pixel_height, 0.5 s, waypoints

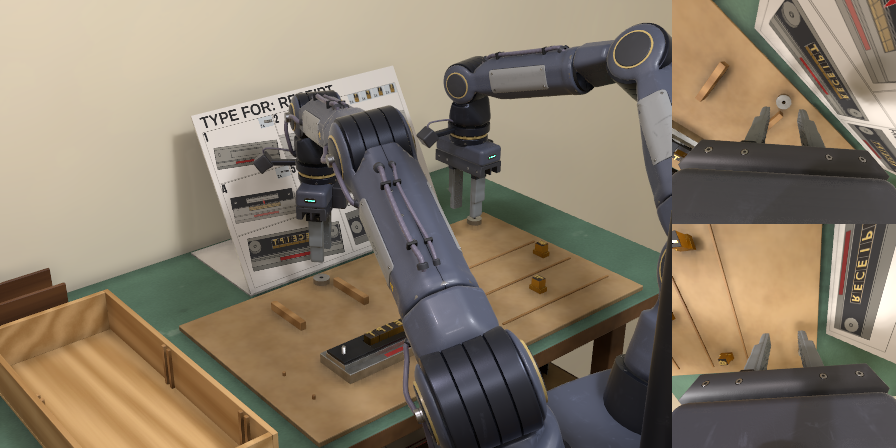R 209 729 1581, 0 100 -1, -60 1 80, 38. L -38 730 1433, 0 100 0, 22 0 97, 38. Base. Camera 803, -1 43 90, 100 2 0

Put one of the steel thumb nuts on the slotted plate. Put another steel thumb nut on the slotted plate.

R475190073501500500500 L320246073 B500500500
